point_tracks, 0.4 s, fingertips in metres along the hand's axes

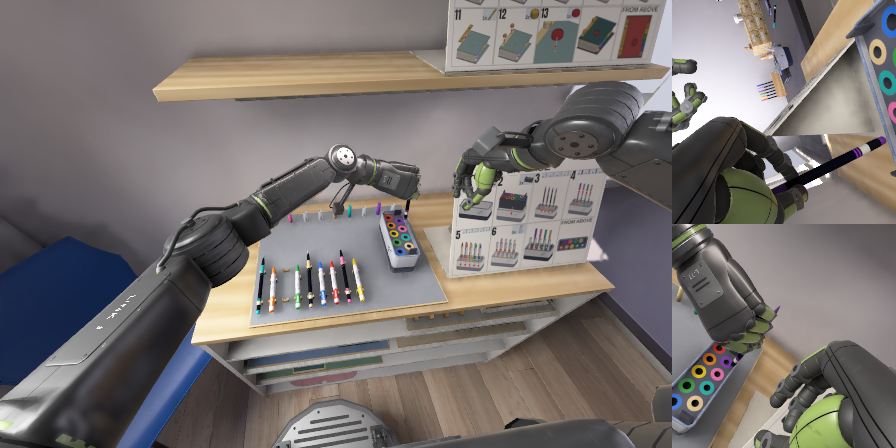R 260 -56 485, 0 69 73, -14 -72 68, 13, tips 20 24 125, 21 61 126, 5 43 114, -9 34 64, -20 35 59. L 191 -99 619, 56 -17 81, -77 -46 44, 0, tips 24 -42 123, 22 -62 125, 5 -37 69, -9 -34 64, -20 -36 59. Base. Camera 585, 0 -70 -72
0: (491.6, 139.8, 0.398)
1: (467.5, 200.8, 0.473)
2: (459.3, 190.3, 0.496)
3 thumb: (0.020, 0.024, 0.125)
4 index: (0.021, 0.061, 0.126)
5 middle: (0.005, 0.043, 0.114)
6 ring: (-0.009, 0.034, 0.064)
7 little: (-0.020, 0.035, 0.059)
10: (391.4, 187.4, 0.522)
11: (405.2, 183.4, 0.624)
12: (412.2, 186.4, 0.615)
13 thumb: (0.024, -0.042, 0.123)
14 index: (0.022, -0.062, 0.125)
15 middle: (0.005, -0.037, 0.069)
16 ring: (-0.009, -0.034, 0.064)
17 little: (-0.020, -0.036, 0.059)
base: (0.000, 0.000, 0.000)

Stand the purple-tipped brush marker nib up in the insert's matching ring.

0: (491.6, 139.8, 0.398)
1: (467.5, 200.8, 0.473)
2: (459.2, 190.3, 0.496)
3 thumb: (0.020, 0.025, 0.124)
6 ring: (-0.009, 0.035, 0.064)
7 little: (-0.019, 0.034, 0.060)
10: (390.6, 190.6, 0.523)
11: (403.2, 184.3, 0.625)
12: (410.0, 187.9, 0.617)
13 thumb: (0.024, -0.051, 0.119)
14 index: (0.021, -0.053, 0.122)
16 ring: (-0.009, -0.033, 0.065)
17 little: (-0.019, -0.035, 0.059)
